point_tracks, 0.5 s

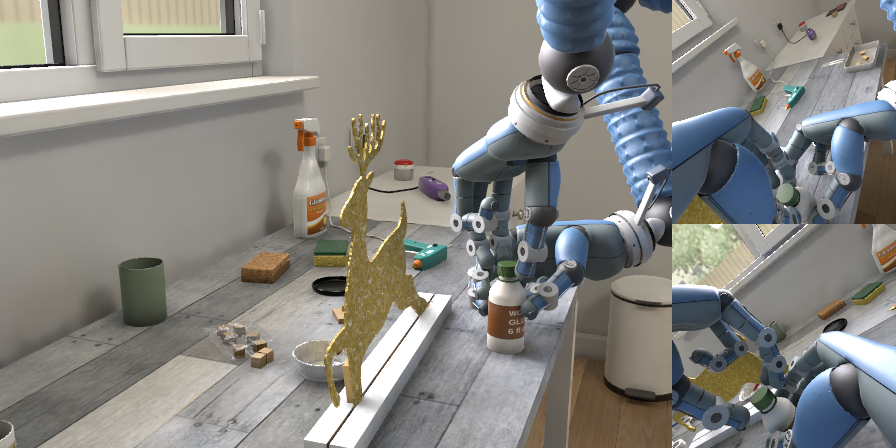R 249 109 1070, -56 56 -61, -78 -13 61, 43, tips 27 40 198, 41 108 199, 11 109 198, -19 69 90. L 244 48 1044, 2 97 24, 41 21 -89, 41, tips 26 -41 198, 42 -108 200, 11 -109 199, -18 -64 106. Camera 441, -1 -97 -24
0: (541.1, 250.3, 1.143)
1: (528.7, 303.1, 1.050)
2: (488.1, 294.5, 1.089)
3: (0.027, 0.040, 0.198)
4: (0.041, 0.108, 0.199)
5: (0.011, 0.109, 0.198)
6: (-0.019, 0.069, 0.090)
10: (511.8, 172.5, 1.015)
11: (522.4, 262.5, 1.017)
12: (495.7, 251.6, 1.071)
13: (0.026, -0.041, 0.198)
14: (0.042, -0.108, 0.200)
15: (0.011, -0.109, 0.199)
16: (-0.018, -0.064, 0.106)

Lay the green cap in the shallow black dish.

0: (541.9, 253.1, 1.144)
1: (524.8, 305.5, 1.056)
2: (493.8, 299.0, 1.086)
3: (0.026, 0.079, 0.186)
4: (0.039, 0.086, 0.193)
5: (0.010, 0.091, 0.192)
10: (510.8, 174.6, 1.017)
11: (518.5, 263.2, 1.024)
12: (497.6, 254.5, 1.067)
13: (0.027, -0.048, 0.198)
14: (0.042, -0.101, 0.200)
15: (0.011, -0.101, 0.199)
16: (-0.019, -0.065, 0.106)
